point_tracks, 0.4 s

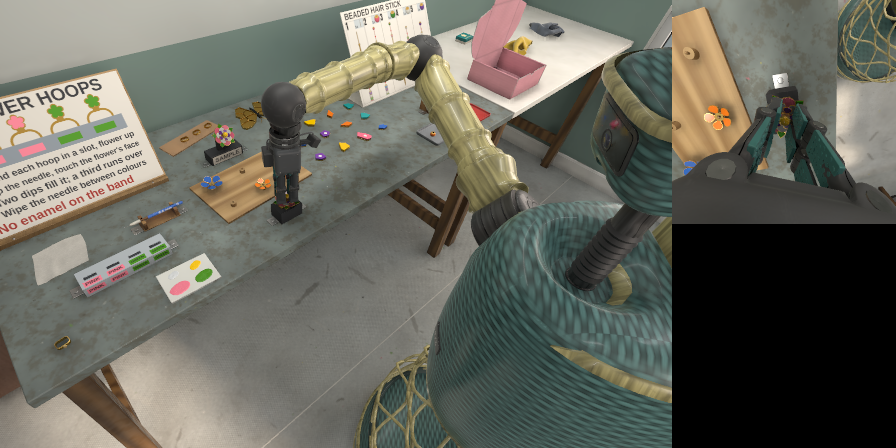R -119 -75 934, -7 68 73, 28 72 -64, 17. Base. Camera 706, 7 -69 -72
0: (283.8, 150.4, 0.847)
1: (283.6, 186.4, 0.946)
2: (286.6, 196.7, 0.923)
base: (0.000, 0.000, 0.000)

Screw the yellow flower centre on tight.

0: (284.1, 150.5, 0.846)
1: (284.3, 187.7, 0.943)
2: (286.5, 195.6, 0.925)
